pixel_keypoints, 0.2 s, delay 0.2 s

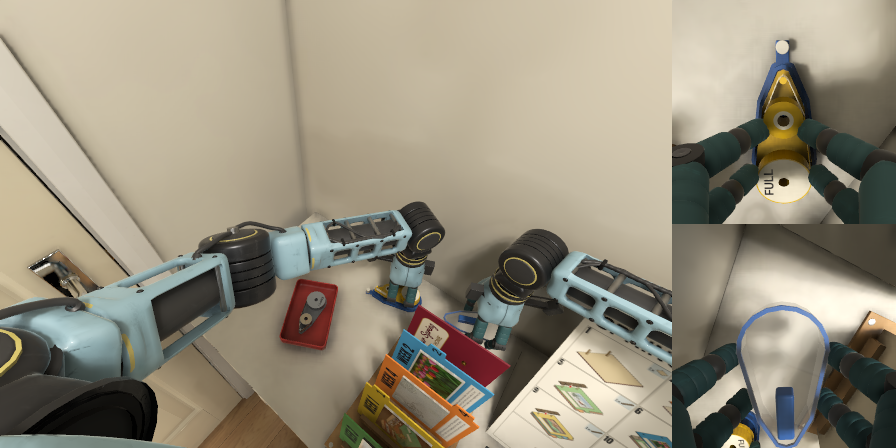R 277 194 613, 0 66 75, -26 73 -63, 53, tips 19 -35 130, 19 34 131, -19 29 131, -19 -28 131. L 145 150 716, 0 66 75, 24 -73 64, 17, tips 19 16 130, 19 -17 130, -19 -25 131, -19 25 130. Base. Camera 676, 0 -66 -75

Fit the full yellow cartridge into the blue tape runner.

R666602500640628493641668508t500523495i500464486m500466486r500536484 L571558516563595507562608520t500489496i499516494m499519494r499480494 B500500500
